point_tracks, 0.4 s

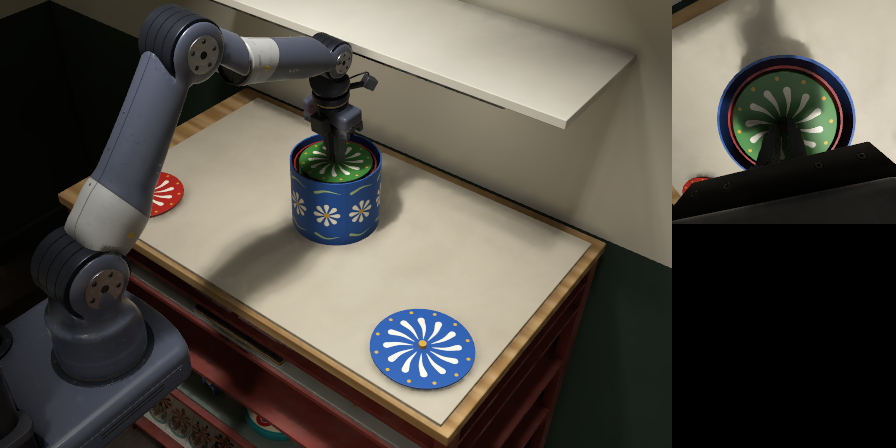R -1 -137 1533, 6 72 69, 74 43 -52, 12. Base. Camera 1038, 0 -77 -64
0: (330.8, 103.3, 1.451)
1: (328.6, 150.5, 1.542)
2: (340.7, 156.8, 1.525)
base: (0.000, 0.000, 0.000)

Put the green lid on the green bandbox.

0: (330.9, 107.8, 1.457)
1: (329.8, 155.0, 1.547)
2: (339.8, 160.3, 1.533)
